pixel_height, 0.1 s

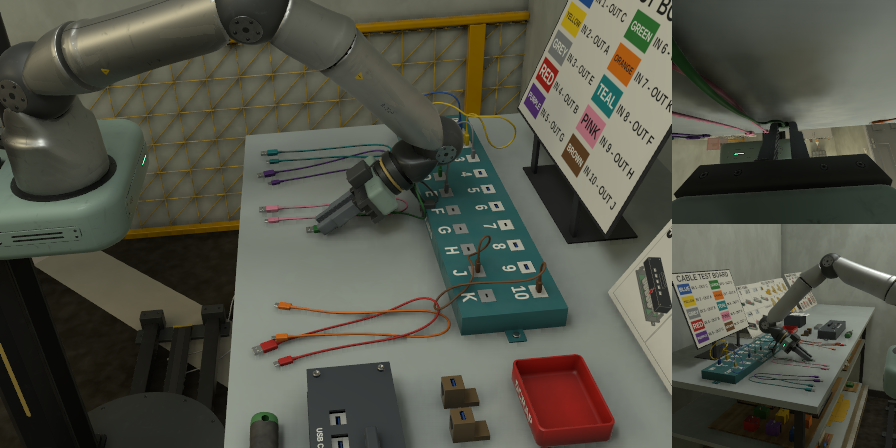R -52 641 970, -82 57 -9, 11 0 -99, 14. Camera 656, -3 55 83, 100 5 0

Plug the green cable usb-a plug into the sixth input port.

R324219019500500500495
